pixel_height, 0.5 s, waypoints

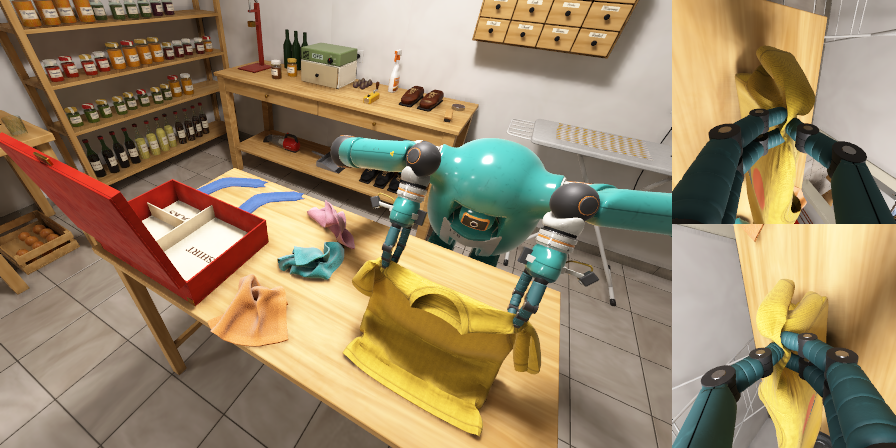R 141 508 502, -25 87 -43, 46 50 74, 0, tips 0 -8 145, 12 3 146, -12 4 147. L 378 506 359, -26 86 -43, -44 -51 -74, 0, tips 0 9 146, 12 -4 147, -12 -4 146. Base. Camera 714, 3 63 78, 100 -5 0

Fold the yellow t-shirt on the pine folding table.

R391261167509500495500t500526484i500480489m500478488 L512313168510500495500t500471483i500522488m500521488 B500500500
